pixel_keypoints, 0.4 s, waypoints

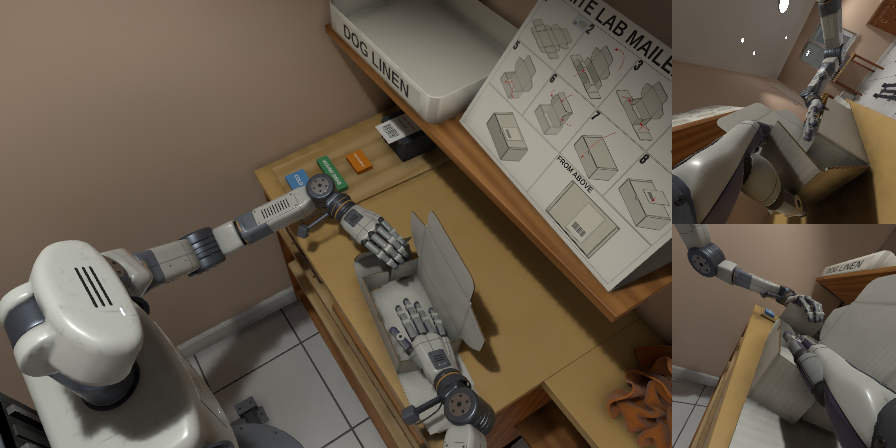R 164 277 1128, -18 19 96, -23 -96 15, 29, tips 56 104 75, 27 143 97, 4 153 102, -17 142 101, -40 123 85. L 118 78 1179, 71 67 23, -20 -12 97, 91, tips 14 7 124, 21 -99 125, 4 -100 125, -13 -100 122, -27 -98 105. Base. Camera 1894, -8 -58 -81

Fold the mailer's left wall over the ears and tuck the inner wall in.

R594697513576711511570674511t498500500i500500501m500499500r499503496l500499500 L517499488550550479562557481t500498500i500501500m500502500r500502500l499500500
